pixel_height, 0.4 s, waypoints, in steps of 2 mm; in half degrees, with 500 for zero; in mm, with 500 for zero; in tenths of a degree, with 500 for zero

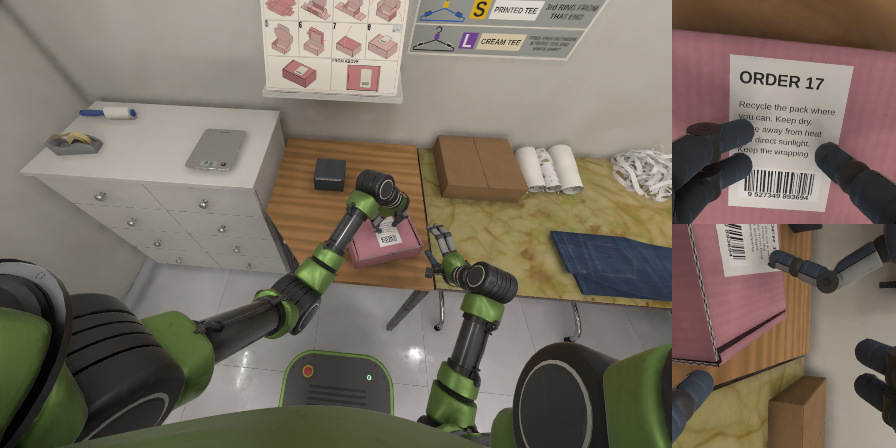R 288 666 371, -23 34 91, -8 -94 33, 86, tips 0 -52 146, 12 51 147, -12 51 147. L 167 697 450, 0 100 4, 97 -1 23, 37, tips 0 28 146, 12 -26 147, -12 -26 147. Base. Camera 1532, 0 84 55, 100 0 0

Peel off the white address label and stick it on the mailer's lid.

R451229440495501499504t500498500i500502500m500502500 L386229408500500500501t500500500i500499500m500500500 B500500500
